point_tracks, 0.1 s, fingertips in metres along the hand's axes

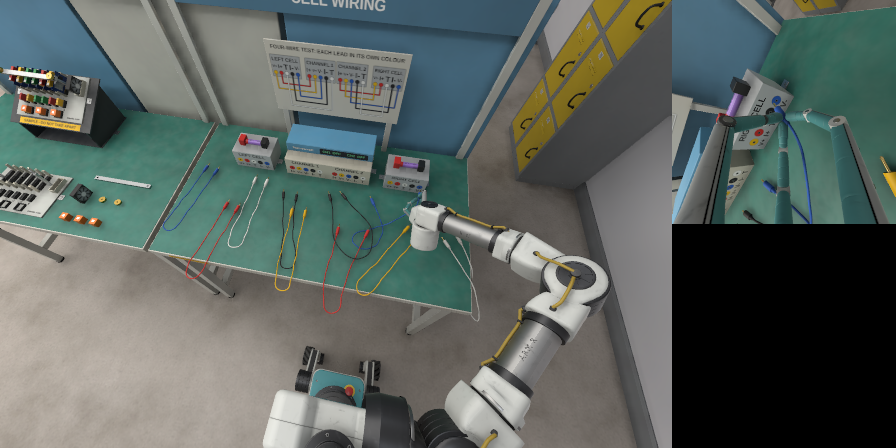R 320 -96 1094, 20 -45 87, -12 87 47, 6, tips 0 -9 199, 9 4 199, -9 4 199. Base. Camera 987, 0 -48 -88
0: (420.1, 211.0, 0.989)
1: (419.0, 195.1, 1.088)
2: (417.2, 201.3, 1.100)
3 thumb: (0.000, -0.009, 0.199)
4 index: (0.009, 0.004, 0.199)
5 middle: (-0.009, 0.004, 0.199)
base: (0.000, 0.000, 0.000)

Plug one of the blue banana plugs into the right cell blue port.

0: (420.2, 210.3, 1.008)
1: (418.0, 195.2, 1.108)
2: (416.7, 199.8, 1.118)
3 thumb: (0.000, -0.008, 0.198)
4 index: (0.006, 0.004, 0.198)
5 middle: (-0.005, 0.003, 0.198)
